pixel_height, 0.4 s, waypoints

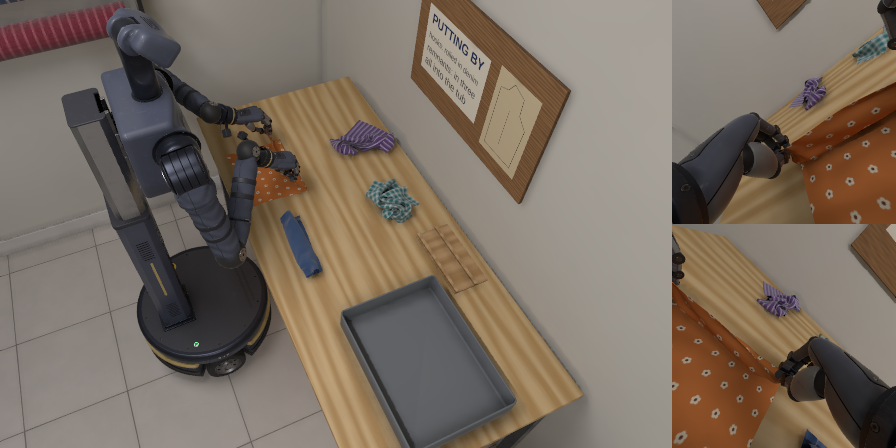R -152 1338 1241, 10 99 6, 86 -11 50, 0, tips 13 52 119, 21 54 125, 4 57 125, -12 50 121, -28 52 109. L -240 1340 1450, 39 91 15, -85 42 -33, 0, tips 14 -49 120, 22 -58 125, 4 -52 123, -12 -51 121, -27 -53 110. Base. Camera 1414, 1 79 61, 100 -1 0

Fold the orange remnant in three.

R291172085503504495500t506519489i499484493m501490495r500500500l500500500 L266129084498498507500t505479487i498518492m500504497l500500500 B500500500
